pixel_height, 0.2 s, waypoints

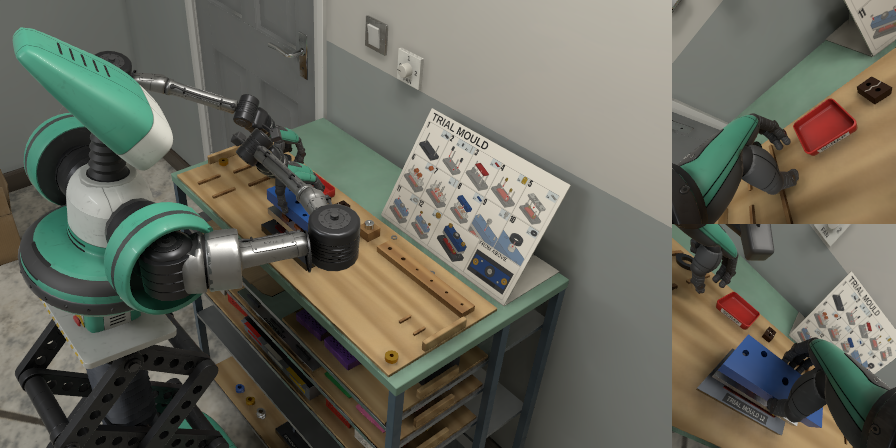R -87 994 1379, 5 100 -4, 78 -1 62, 52, tips 16 13 124, 21 80 125, 4 80 125, -12 80 121, -27 75 109. L -125 1053 1625, 0 100 0, -80 0 -60, 38, tips 15 -20 125, 24 -73 125, 6 -73 125, -10 -40 66, -22 -39 59. Base. Camera 1121, 0 61 79, 100 0 0

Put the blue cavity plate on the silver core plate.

R296203125501501500485t501533492i499481498m500491498r500496499l500501500 L287166069500501500499t500500500i500500499m499500500r500500500l500500499 B500500500
